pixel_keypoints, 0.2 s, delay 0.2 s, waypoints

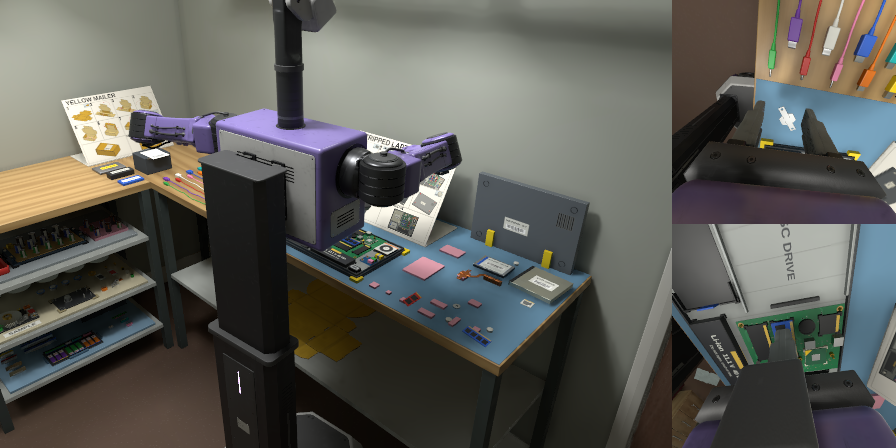R 35 31 1713, -1 90 44, 69 -32 65, 0. L -257 -63 1807, -2 89 45, 70 -31 65, 52. Base. Camera 840, 1 -89 -45

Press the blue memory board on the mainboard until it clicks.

R514465497511518497515515497 L422421500 B500500501
